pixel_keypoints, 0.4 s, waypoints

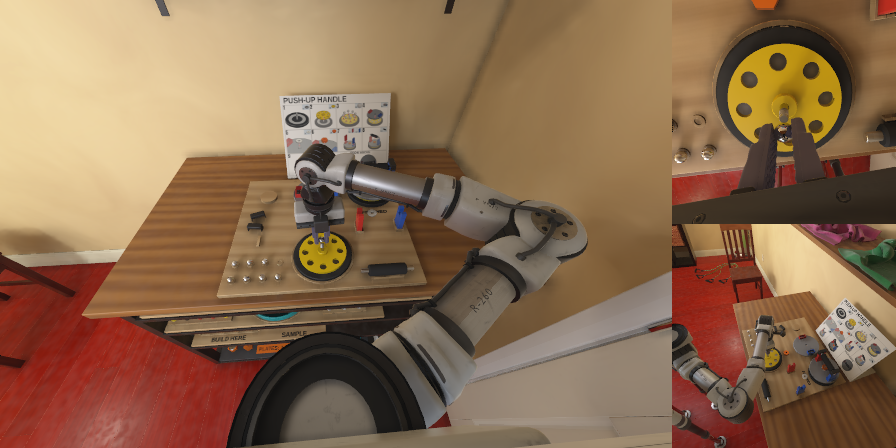R -39 38 593, 0 66 75, 99 -11 10, 15. Base. Head -4 49. Camera 575, 0 -66 -75

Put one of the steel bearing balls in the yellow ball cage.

R504489578500533568507532565 B500500500
